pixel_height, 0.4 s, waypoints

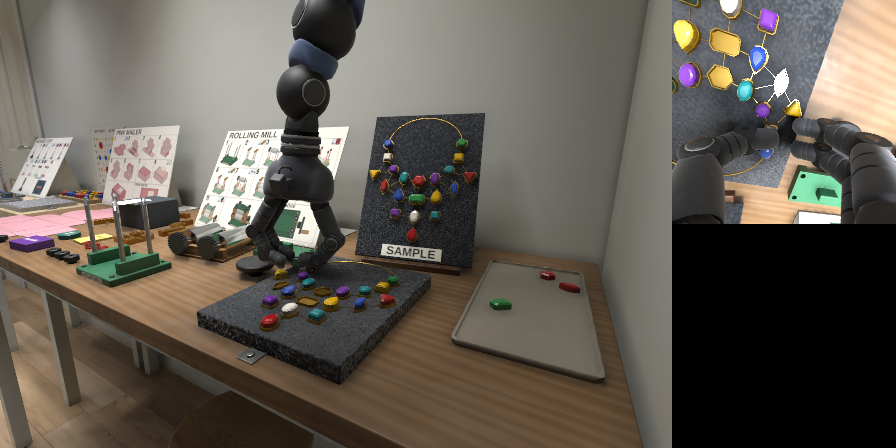R -69 193 543, -9 100 3, -94 -9 33, 14, tips 0 -17 156, 15 19 160, -15 19 160. Base. Camera 228, 0 23 97, 100 1 0

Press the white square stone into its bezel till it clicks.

R293269026500500501505t500495505i500500500m500500500 B500500500
